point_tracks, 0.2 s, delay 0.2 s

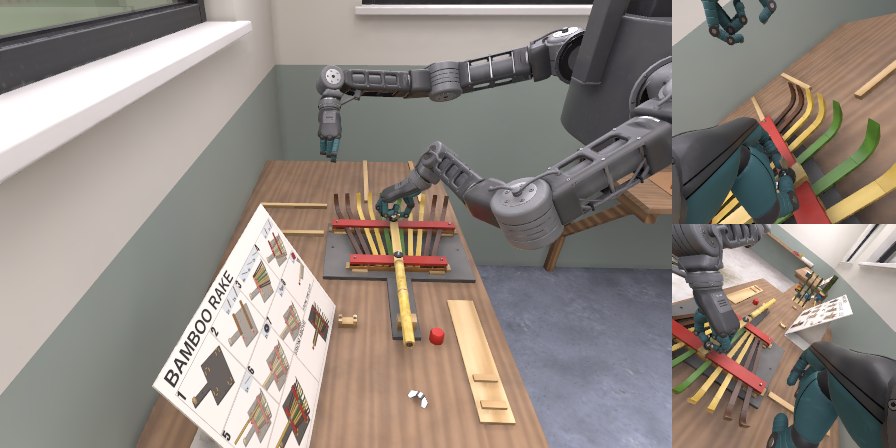R -5 -187 1172, 1 84 54, -4 54 -84, 25, tips 16 19 106, 16 75 108, 6 43 74, -10 40 66. L 164 -14 1154, 1 84 54, 99 7 -12, 5, tips 20 -33 106, 18 -62 108, 6 -44 71, -10 -41 63. Base. Camera 650, 0 -84 -54
0: (332.9, 118.0, 1.108)
1: (333.6, 155.5, 1.191)
2: (333.0, 161.7, 1.154)
3: (0.016, 0.019, 0.106)
4: (0.016, 0.075, 0.108)
5: (0.006, 0.043, 0.074)
6: (-0.010, 0.040, 0.066)
10: (395.5, 180.4, 1.089)
11: (396.8, 218.4, 1.152)
12: (388.1, 217.8, 1.155)
13: (0.020, -0.033, 0.106)
14: (0.018, -0.062, 0.108)
15: (0.006, -0.044, 0.071)
16: (-0.010, -0.041, 0.063)
base: (0.000, 0.000, 0.000)

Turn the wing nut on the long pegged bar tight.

5: (0.006, 0.043, 0.075)
10: (396.5, 173.4, 1.075)
11: (399.0, 211.3, 1.142)
12: (387.3, 212.6, 1.137)
13: (0.017, -0.024, 0.107)
14: (0.017, -0.070, 0.108)
16: (-0.010, -0.041, 0.064)
